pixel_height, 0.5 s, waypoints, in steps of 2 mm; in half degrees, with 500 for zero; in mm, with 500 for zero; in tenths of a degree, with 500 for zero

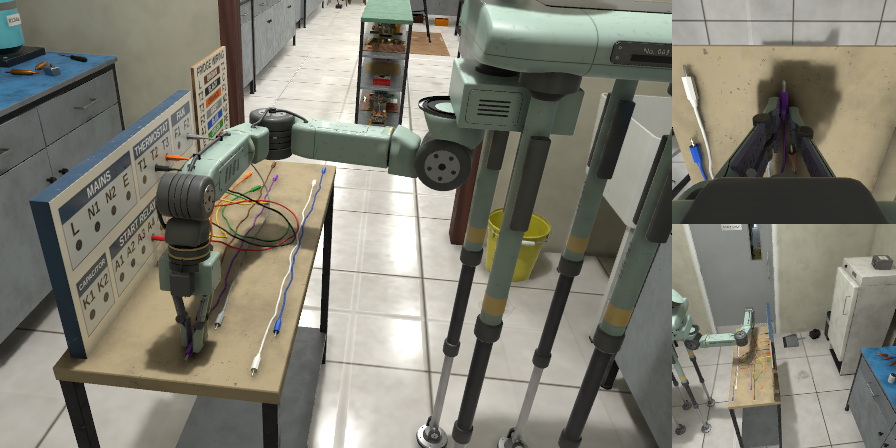R -211 608 684, -1 99 -14, -99 0 10, 10. Base. Camera 1410, 2 49 87, 100 -4 0

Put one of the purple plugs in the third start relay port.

R188264456499552501490 B500500500
